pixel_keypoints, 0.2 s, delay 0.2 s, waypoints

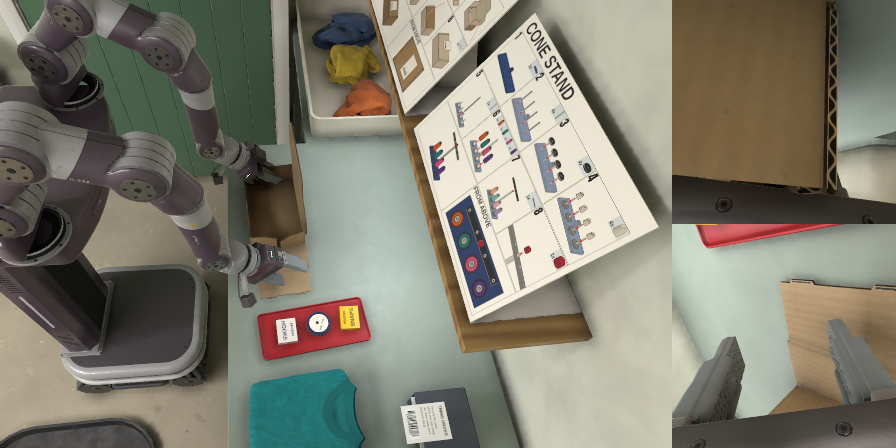R -107 114 1140, 63 26 73, -75 46 47, 66. L -166 -133 1328, 61 28 74, -20 -85 49, 15. Base. Camera 1075, 7 -55 -83

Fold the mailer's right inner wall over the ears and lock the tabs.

R414559512467565506442589507 L406402502439421500440433503 B500500500
